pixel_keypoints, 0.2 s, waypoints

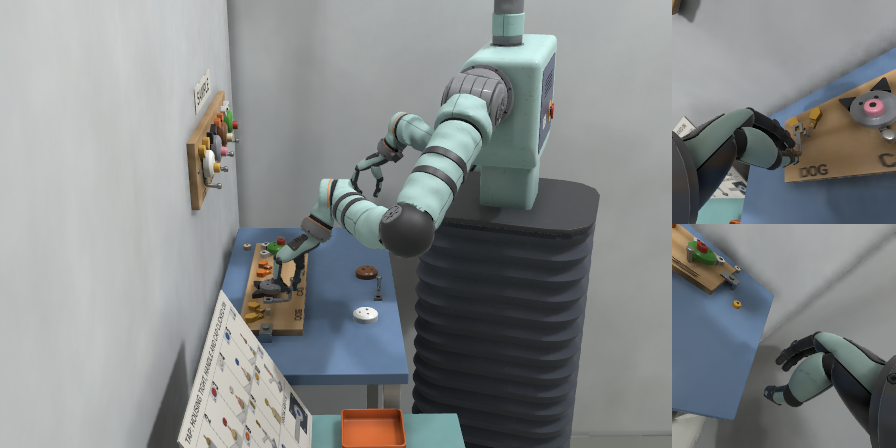R 82 -82 2116, 1 93 37, -94 -12 31, 31, tips 12 17 104, 20 61 105, 5 61 105. L -92 126 1639, 0 93 37, 88 -18 43, 5, tips 12 -31 106, 19 -48 104, 6 -49 105. Base. Camera 1639, -1 -93 -37

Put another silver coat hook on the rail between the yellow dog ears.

R530386500539453500521450500t500499500i500500500m500500500 L452511501457591500449595501t499492498i500501499m500505498 B500500500
